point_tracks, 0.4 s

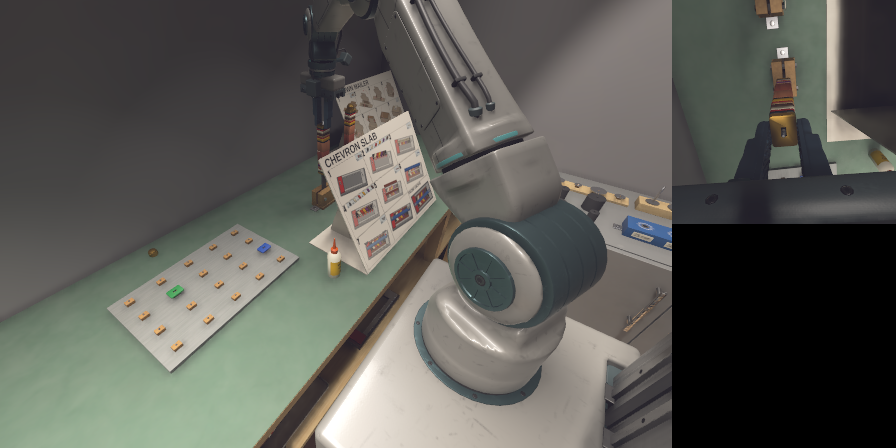R -36 -277 822, -1 78 63, 79 39 -47, 22. Base. Camera 562, 1 -78 -62
0: (321.2, 73.3, 0.747)
1: (315.9, 119.5, 0.832)
2: (327.9, 123.1, 0.812)
base: (0.000, 0.000, 0.000)

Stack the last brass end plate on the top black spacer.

0: (321.1, 74.0, 0.748)
1: (313.9, 119.4, 0.837)
2: (330.1, 124.3, 0.810)
